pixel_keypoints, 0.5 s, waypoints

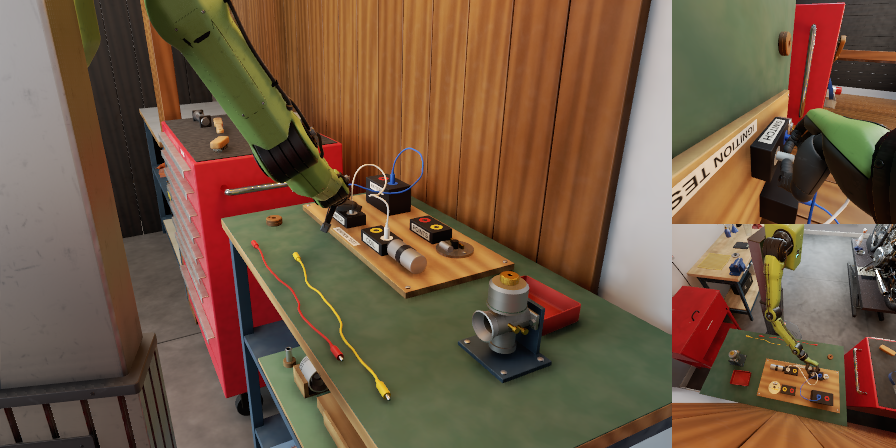R 47 -39 1314, 68 27 68, -62 -28 73, 1, tips 15 37 105, 18 61 108, 6 45 63, -10 43 56. Base. Camera 518, -3 -93 -38

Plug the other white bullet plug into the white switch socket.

R485451500521475498514471502t500494502i500503500m500500502r500499501 B500500500
